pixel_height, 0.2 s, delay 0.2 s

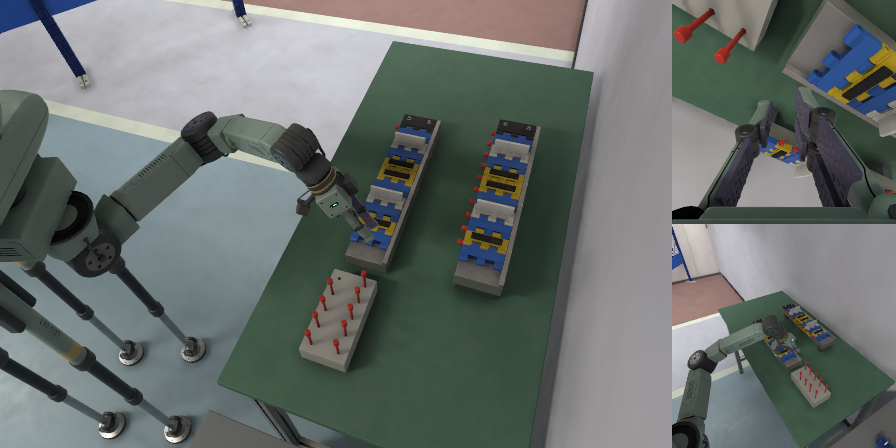R -20 888 614, 49 85 -19, -8 26 96, 22. Base. Camera 1035, -8 81 58, 100 9 0

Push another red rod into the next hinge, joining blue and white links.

R362260145528548502500
